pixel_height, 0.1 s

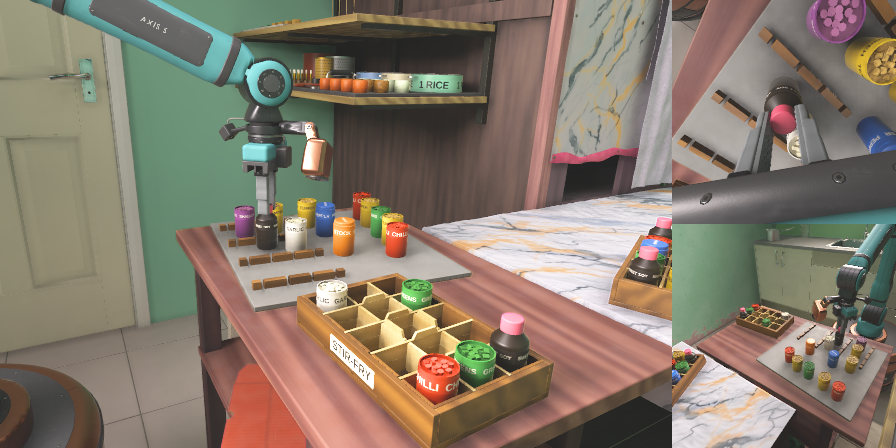R -125 250 884, 0 100 0, 21 1 98, 23. Camera 347, 1 31 95, 100 -2 0

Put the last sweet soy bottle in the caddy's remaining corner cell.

R269182143501504500495
